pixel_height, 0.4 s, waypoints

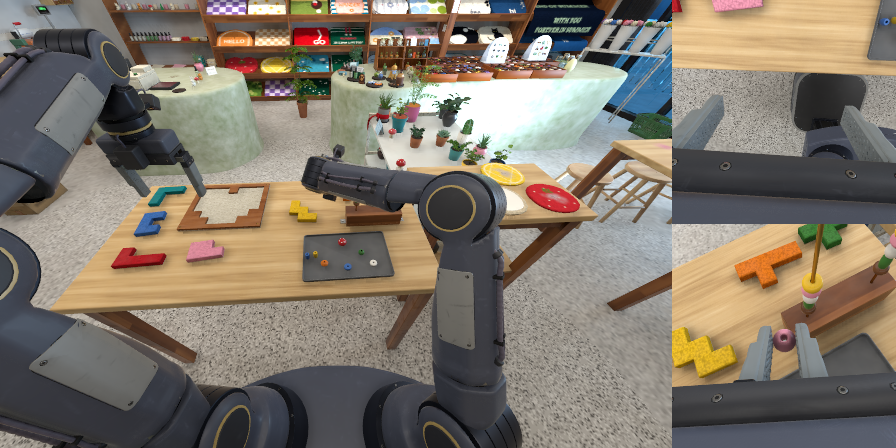R 15 458 589, 25 71 66, 93 0 -36, 21. L -345 293 377, 0 100 0, 100 0 1, 110. Camera 670, 0 73 69, 100 0 0

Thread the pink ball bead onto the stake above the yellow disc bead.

R356163286500507500492 L171189377500500500500
